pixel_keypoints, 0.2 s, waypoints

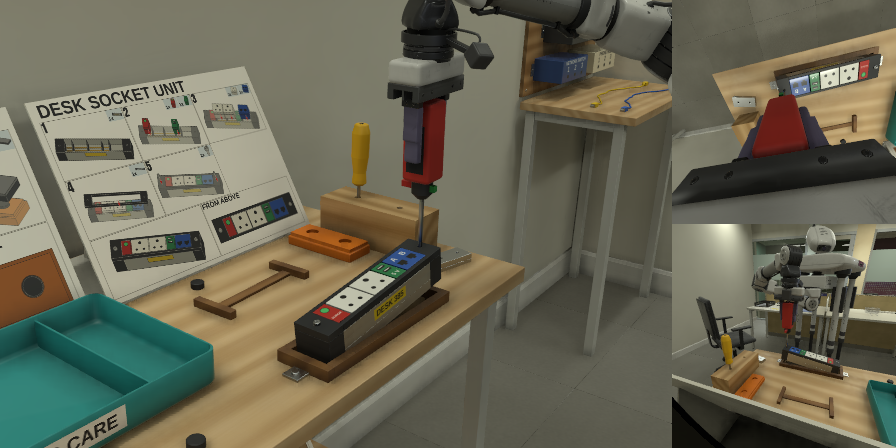R 115 -99 1008, 0 93 37, -62 29 -73, 42. Base. Camera 1281, 1 -94 -35

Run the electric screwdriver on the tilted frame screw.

R591242498596374494574386500 B500500500
